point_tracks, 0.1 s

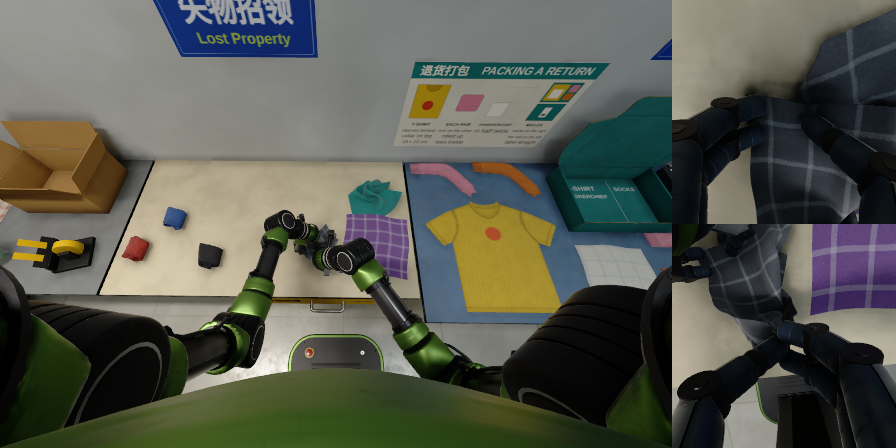R -23 127 866, 1 24 97, 100 4 -2, 0, tips 0 -6 145, 12 4 147, -12 2 145. L -98 91 1011, 0 46 89, 98 -19 10, 25, tips 0 21 145, 12 -21 147, -12 -21 146. Base. Head 0 62. Camera 1755, 0 -47 -88
0: (326.4, 258.1, 0.749)
1: (324.9, 262.0, 0.866)
2: (331.1, 262.2, 0.866)
3: (0.000, -0.006, 0.145)
4: (0.012, 0.004, 0.147)
5: (-0.012, 0.002, 0.145)
10: (305.9, 233.6, 0.905)
11: (315.0, 245.9, 1.014)
12: (303.2, 248.3, 1.009)
13: (0.000, 0.021, 0.145)
14: (0.012, -0.021, 0.147)
15: (-0.012, -0.021, 0.146)
base: (0.000, 0.000, 0.000)
head: (0.000, 1.084)

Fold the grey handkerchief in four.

0: (326.4, 258.0, 0.749)
1: (324.9, 261.9, 0.866)
2: (331.0, 262.2, 0.866)
3: (0.000, 0.023, 0.125)
4: (0.012, -0.019, 0.133)
5: (-0.012, -0.019, 0.133)
10: (306.1, 233.9, 0.907)
11: (315.4, 246.2, 1.016)
12: (302.9, 248.8, 1.011)
13: (0.000, 0.024, 0.146)
15: (-0.012, -0.021, 0.147)
head: (0.003, 1.083)
